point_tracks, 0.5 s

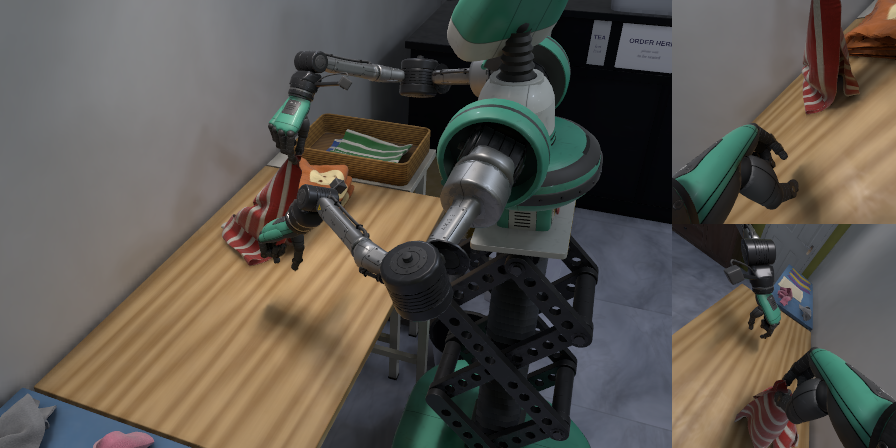R -93 -151 1554, 2 84 54, -51 48 -71, 0, tips 15 40 122, 17 54 123, 7 45 63, -10 43 56, -22 42 51. L -109 80 1445, 3 84 55, 84 28 -47, 19, tips 15 -23 124, 15 -70 126, 7 -43 74, -10 -40 66, -22 -39 60. Base. Camera 978, -3 -84 -55
0: (291.7, 109.3, 1.489)
1: (297.2, 155.9, 1.561)
2: (292.4, 159.5, 1.547)
3: (0.015, 0.040, 0.122)
4: (0.017, 0.054, 0.123)
5: (0.007, 0.045, 0.063)
6: (-0.010, 0.043, 0.056)
7: (-0.022, 0.042, 0.051)
10: (280.4, 212.9, 1.380)
11: (291.8, 263.0, 1.436)
12: (277.1, 257.4, 1.454)
13: (0.015, -0.023, 0.124)
14: (0.015, -0.070, 0.126)
15: (0.007, -0.043, 0.074)
16: (-0.010, -0.040, 0.066)
17: (-0.022, -0.039, 0.060)
base: (0.000, 0.000, 0.000)

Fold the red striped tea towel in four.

0: (291.0, 100.3, 1.471)
1: (296.7, 147.9, 1.543)
2: (291.8, 151.4, 1.529)
3: (0.020, 0.069, 0.108)
4: (0.022, 0.027, 0.108)
6: (-0.010, 0.043, 0.055)
7: (-0.021, 0.042, 0.051)
10: (280.4, 213.0, 1.380)
11: (291.8, 263.0, 1.436)
12: (277.1, 257.5, 1.454)
15: (0.007, -0.044, 0.073)
16: (-0.010, -0.041, 0.066)
17: (-0.021, -0.039, 0.060)
